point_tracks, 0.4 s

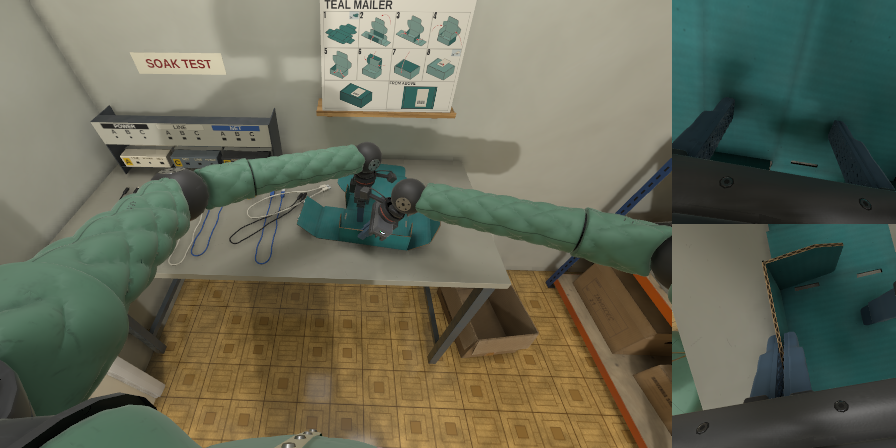R 80 29 883, -48 47 74, 18 -77 61, 3. L 90 -54 1014, 0 67 74, -20 73 -66, 90. Base. Head 10 48. Camera 737, 0 -67 -75
0: (386.3, 213.0, 0.795)
1: (361.3, 235.9, 0.876)
2: (362.3, 229.8, 0.890)
10: (363.6, 180.0, 0.925)
11: (358.9, 218.7, 0.978)
12: (363.3, 196.6, 1.050)
base: (0.000, 0.000, 0.000)
head: (0.183, 0.833)

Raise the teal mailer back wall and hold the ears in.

0: (385.7, 215.0, 0.797)
1: (360.9, 238.1, 0.877)
2: (361.7, 232.9, 0.890)
10: (355.4, 159.2, 0.925)
11: (350.7, 200.5, 0.959)
12: (355.2, 183.0, 1.043)
